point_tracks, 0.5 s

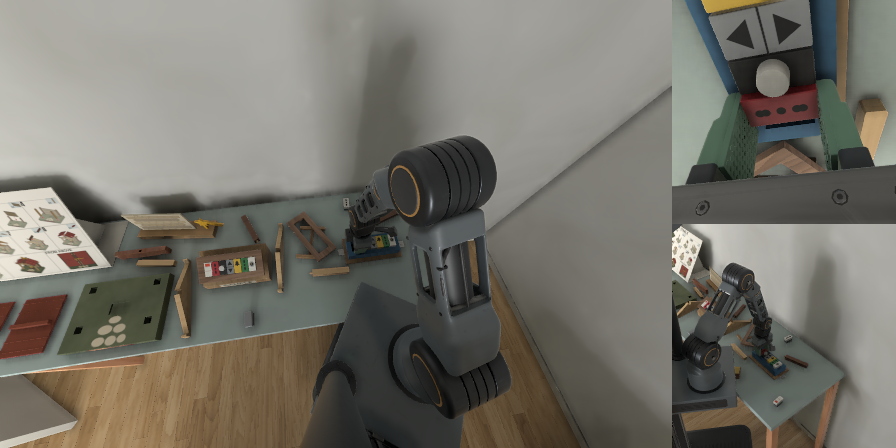R 78 68 781, 1 50 87, 15 86 -49, 43. Base. Head 24 61. Camera 775, 0 -49 -87
0: (360.7, 225.8, 0.677)
1: (355.7, 234.5, 0.797)
2: (359.2, 250.7, 0.766)
base: (0.000, 0.000, 0.000)
head: (0.411, 1.058)

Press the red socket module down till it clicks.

0: (361.0, 222.7, 0.663)
1: (355.3, 230.5, 0.786)
2: (359.9, 250.8, 0.748)
